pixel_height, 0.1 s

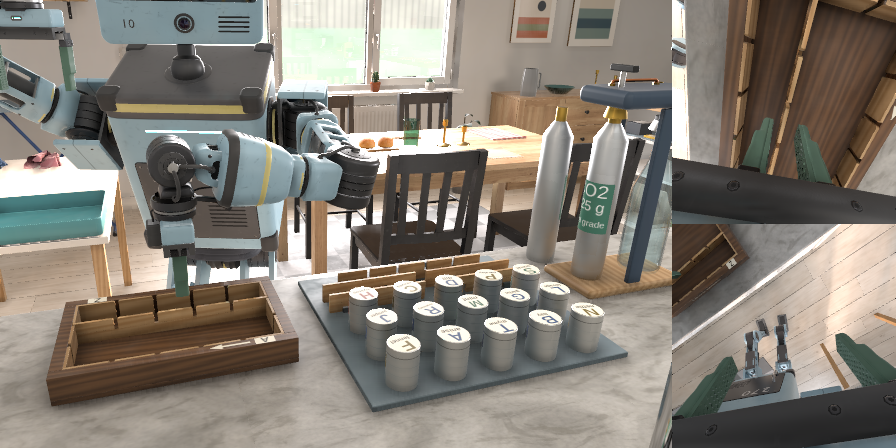R -524 115 991, 0 100 0, -100 0 3, 110. L -249 415 815, -1 100 0, 31 0 -95, 25. Base. Camera 505, 0 35 94, 100 -1 0

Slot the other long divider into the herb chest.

R035082390 L210274098500500500502 B500500500
